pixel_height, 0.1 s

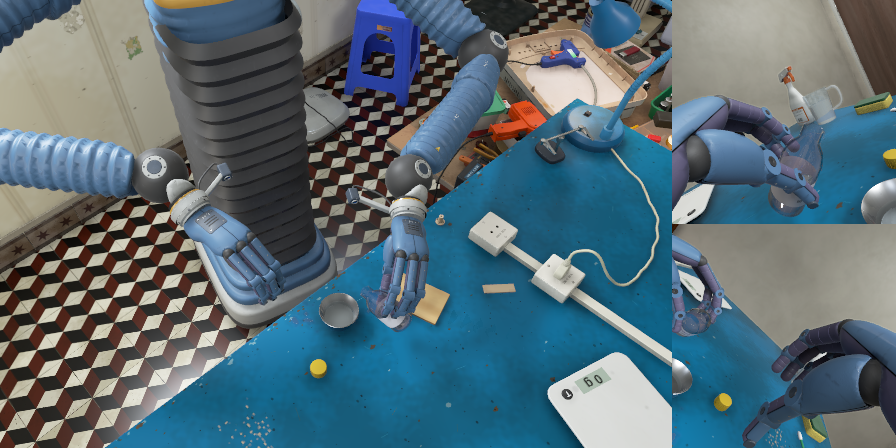R -119 770 483, 40 85 -34, 62 -52 -58, 61, tips 15 4 144, 23 79 142, 6 79 142, -10 80 137. L 87 835 485, -25 71 -66, -20 63 75, 40, tips 15 -17 145, 24 -73 143, 6 -71 143, -10 -65 137. Camera 916, 0 79 62, 100 0 0

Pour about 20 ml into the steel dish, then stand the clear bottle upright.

R260283146500500500501t500500500i500499500m500500500r500500500 L387304085504499518485t502473499i498519494m500511497r500503499
